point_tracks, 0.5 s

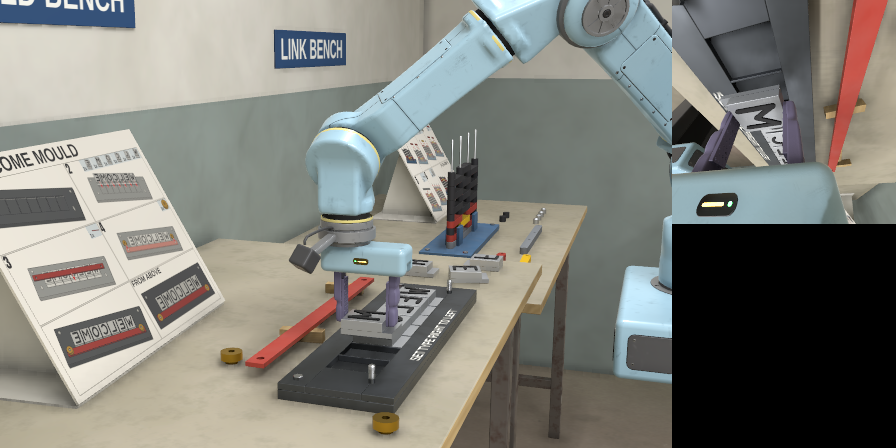R 13 107 1084, 0 98 19, -94 -6 33, 51. Camera 383, 0 -98 -19
0: (345.8, 214.1, 1.061)
1: (373.6, 312.9, 1.072)
2: (318.6, 307.4, 1.096)

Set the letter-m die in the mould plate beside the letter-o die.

0: (344.7, 222.2, 1.065)
1: (368.5, 320.2, 1.077)
2: (321.5, 315.3, 1.098)
